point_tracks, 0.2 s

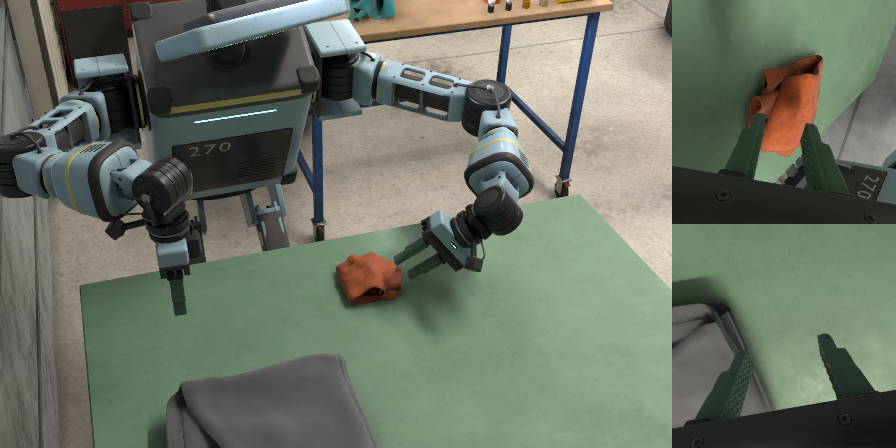R -262 119 1415, 2 86 51, -24 -49 84, 61. L 138 80 1649, -78 50 38, -63 -64 -44, 33. Base. Camera 1091, 0 -81 -59
0: (168.5, 232.9, 1.353)
1: (179.4, 308.5, 1.381)
2: (175.4, 281.1, 1.449)
10: (457.6, 233.6, 1.603)
11: (398.0, 255.7, 1.637)
12: (414.3, 272.8, 1.660)
base: (0.000, 0.000, 0.000)

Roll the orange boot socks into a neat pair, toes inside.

0: (168.7, 233.1, 1.354)
1: (179.6, 308.6, 1.381)
2: (175.5, 281.2, 1.449)
10: (460.6, 229.5, 1.597)
11: (400.9, 252.5, 1.633)
12: (418.8, 270.2, 1.657)
